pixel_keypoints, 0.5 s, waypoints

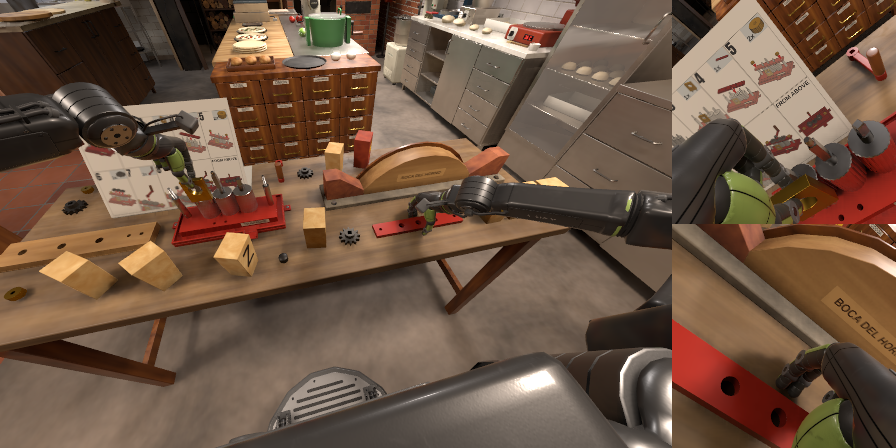R 249 -6 672, 0 65 76, -23 -74 64, 60, tips 15 9 124, 24 84 125, 7 84 125, -10 41 66, -22 39 60. L -343 -103 529, -1 65 76, 23 74 -63, 0, tips 15 -36 124, 16 -57 125, 6 -45 63, -10 -42 56, -22 -42 51. Base. Camera 1318, 0 -66 -76

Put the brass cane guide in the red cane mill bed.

R594451503589513497574480506t500500500i500500500m499503500r500500500l500500499 L347406614370468600372463590t502485495i502516494m500500500r500500500l500500501 B500500500
